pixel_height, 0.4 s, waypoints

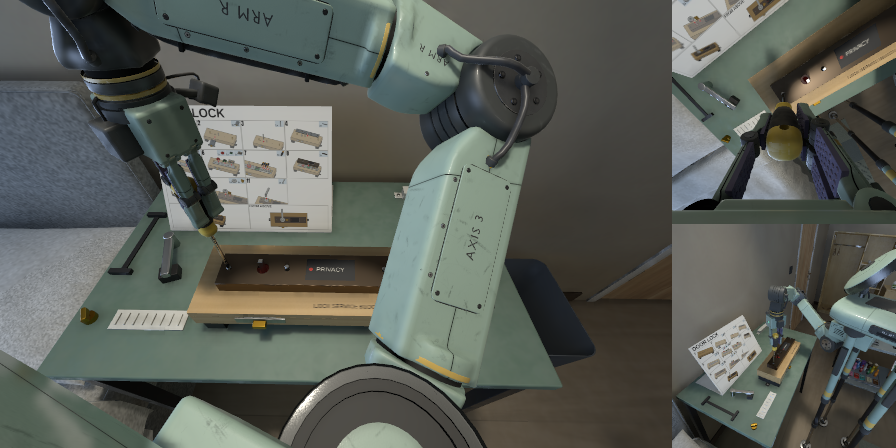R -196 257 269, 0 100 0, 83 0 -55, 31. Base. Head 22 48. Camera 534, 0 74 67, 100 0 0

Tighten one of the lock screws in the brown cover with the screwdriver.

R194204275500511500469 B500500500 E499500
